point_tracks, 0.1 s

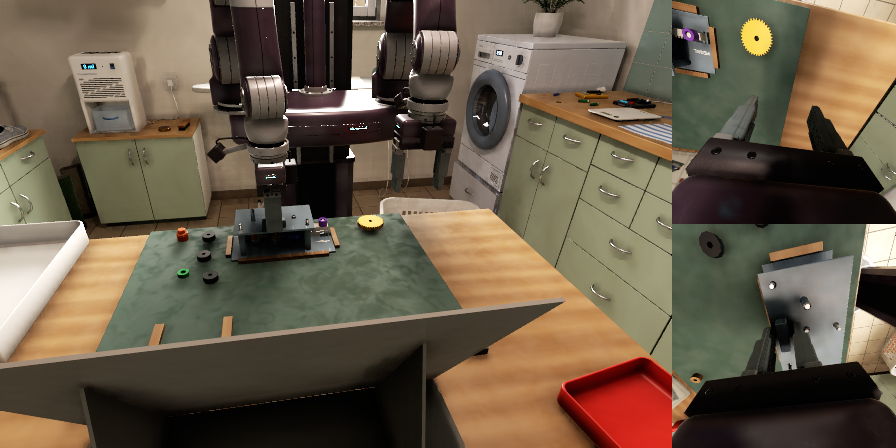R -116 -6 739, -1 87 50, -18 -49 85, 28. L 152 -77 740, -2 87 49, 99 -6 15, 70. Base. Camera 444, 1 -87 -49
0: (268.2, 158.8, 0.680)
1: (273.6, 226.2, 0.719)
2: (272.5, 213.8, 0.760)
10: (425.0, 117.4, 0.681)
11: (439.1, 180.7, 0.747)
12: (393.0, 182.8, 0.733)
base: (0.000, 0.000, 0.000)

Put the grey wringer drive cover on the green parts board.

0: (268.2, 158.9, 0.679)
1: (273.2, 222.6, 0.730)
2: (272.9, 217.4, 0.747)
10: (424.8, 117.4, 0.681)
11: (439.1, 180.7, 0.747)
12: (392.9, 182.9, 0.733)
